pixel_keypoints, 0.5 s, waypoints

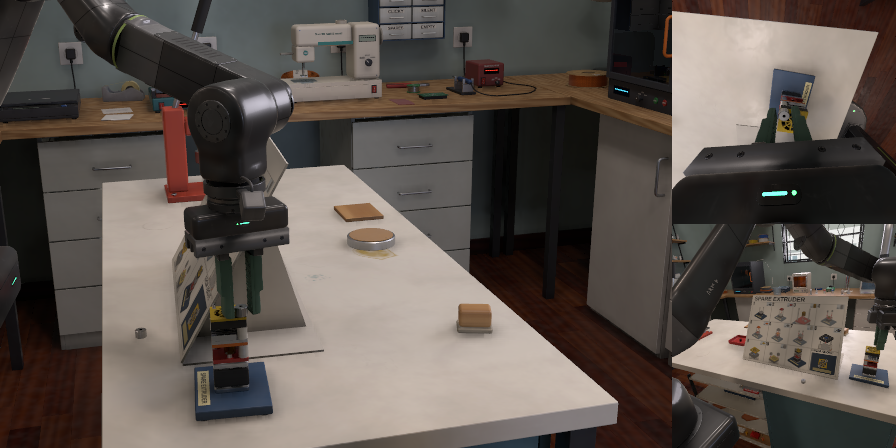R -112 95 1042, 2 95 30, -91 13 -38, 21. Base. Camera 519, -2 -96 -29

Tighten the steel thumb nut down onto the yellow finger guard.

R399471500414612502395624497 B500500500
